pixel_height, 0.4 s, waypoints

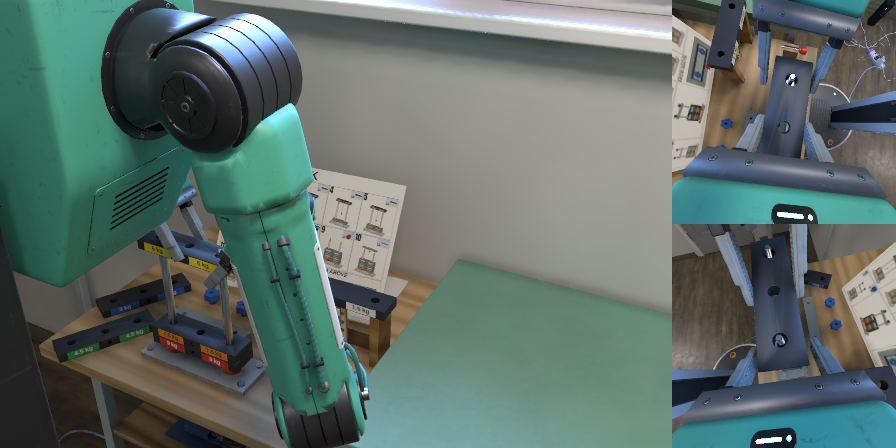R -202 682 1065, -56 76 32, 49 -1 87, 74. L -271 654 1104, 42 87 -25, -49 -2 -87, 56. Base. Camera 920, -1 48 87, 100 1 0

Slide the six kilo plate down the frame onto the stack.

R225270238 L188254248500500500490
